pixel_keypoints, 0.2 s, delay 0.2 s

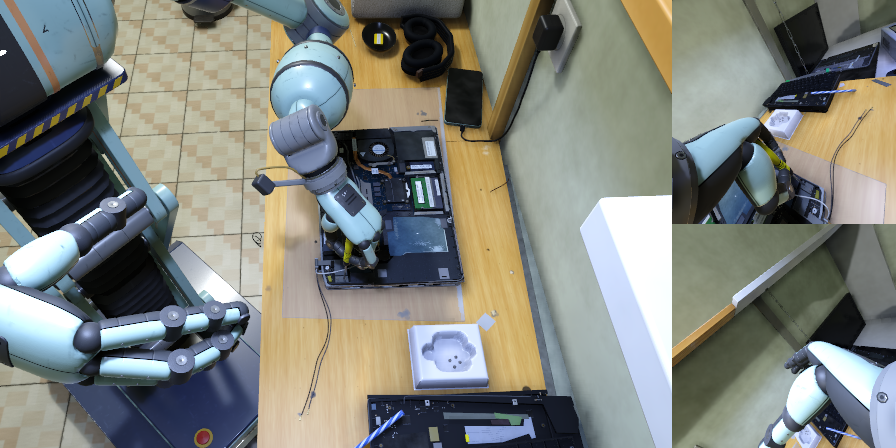R -107 23 369, 68 -37 63, 67 67 -33, 96, tips 15 -12 123, 21 106 124, 4 106 125, -13 107 122. L 21 55 845, -2 62 78, -80 -48 36, 0, tips 18 -35 107, 19 -56 108, 7 -45 63, -10 -43 55. Camera 814, 1 -55 -84

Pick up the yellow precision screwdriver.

R151685500 L515476502508546501517553503t501487494i503512492m500500500r500500500
